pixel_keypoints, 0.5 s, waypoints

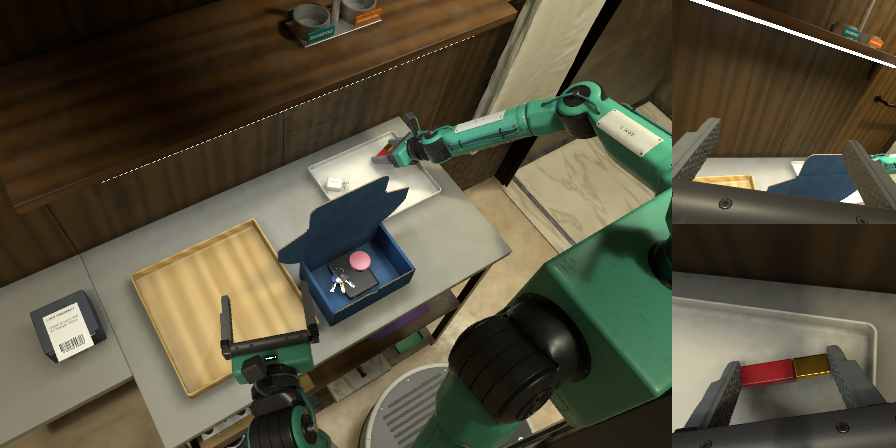R 142 -214 1618, -61 -4 79, 62 -65 44, 75. L -108 113 845, -18 -81 55, 98 -18 5, 110. Base. Camera 1286, 9 -51 -85

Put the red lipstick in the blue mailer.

R585379462546397466563370464 L438720500471597500387620500 B500500500
